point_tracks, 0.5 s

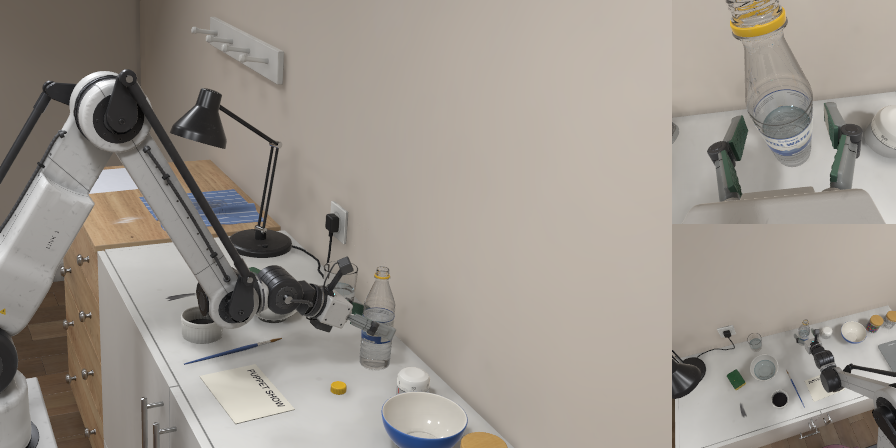R 83 199 1824, 77 30 56, 46 34 -82, 92. Camera 925, 6 -93 -36
0: (330.4, 306.1, 1.757)
1: (362.8, 309.4, 1.870)
2: (390.2, 333.2, 1.778)

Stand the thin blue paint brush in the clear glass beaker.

0: (277.9, 293.2, 1.727)
1: (312.8, 309.1, 1.827)
2: (330.0, 324.6, 1.767)
